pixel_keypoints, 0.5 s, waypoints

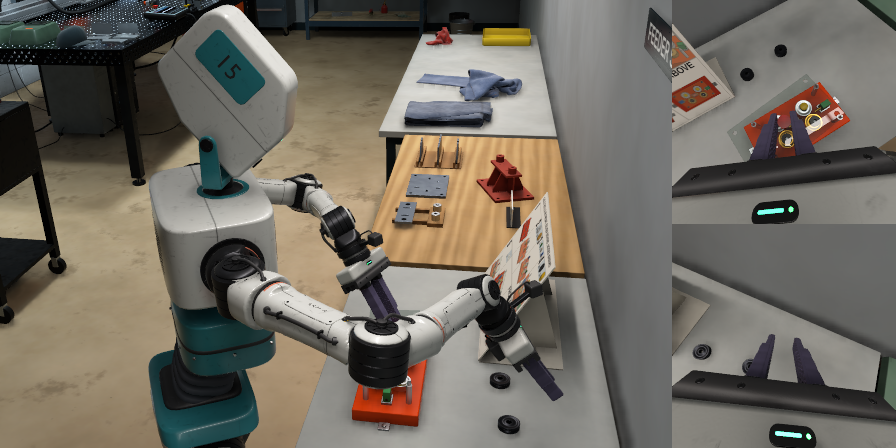R 404 304 1428, 60 70 39, 9 42 -90, 34. L 129 224 1664, 48 87 5, -58 36 -73, 23. Base. Camera 1059, -3 -90 -43

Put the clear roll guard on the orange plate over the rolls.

R680678500707726500717752500 L531596494553673496558667486 B501500500
